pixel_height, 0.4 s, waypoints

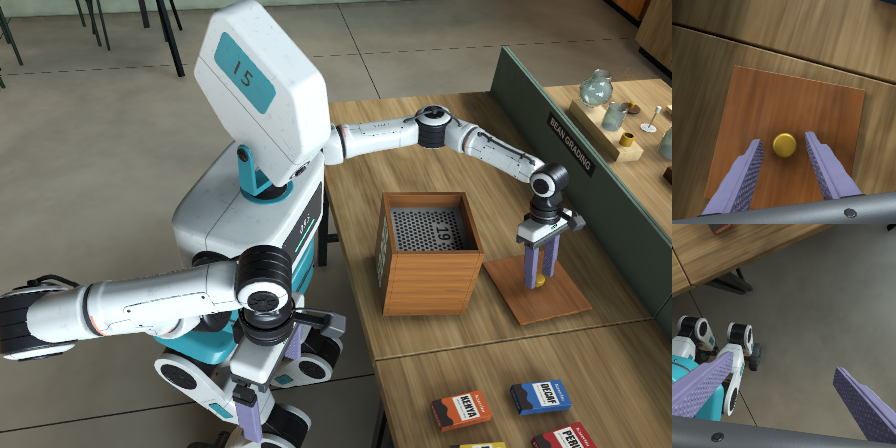R -63 748 401, 0 100 0, -34 0 -94, 128. L 517 986 835, 15 97 -21, -81 0 -58, 55. Base. Camera 1029, 3 70 71, 100 -4 0

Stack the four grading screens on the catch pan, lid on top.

R273390281 L538278036500500500500
